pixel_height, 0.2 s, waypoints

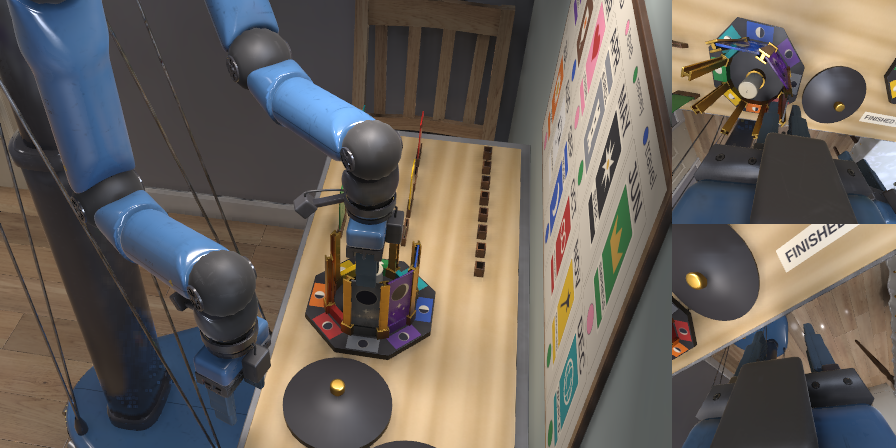R -131 874 586, 0 100 0, -50 0 -87, 54. L 43 825 765, 0 100 0, -18 0 -98, 18. Base. Camera 989, 0 69 72, 100 0 0

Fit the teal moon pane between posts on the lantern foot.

R239395115 L372236208498491499500 B500500500
